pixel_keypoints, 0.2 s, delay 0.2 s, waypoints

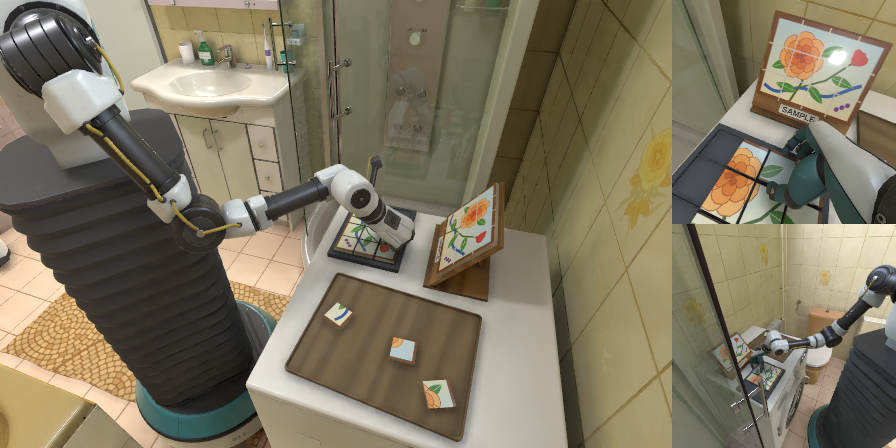R 144 32 929, 3 40 91, 94 31 -17, 29, tips 17 16 124, 15 73 125, 7 45 62, -10 42 56, -22 42 51. Base. Camera 674, -4 -75 -66

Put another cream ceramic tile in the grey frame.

R562485496546510497568520496t500494500i500507500m500499501r500500501l501499500 B500500500
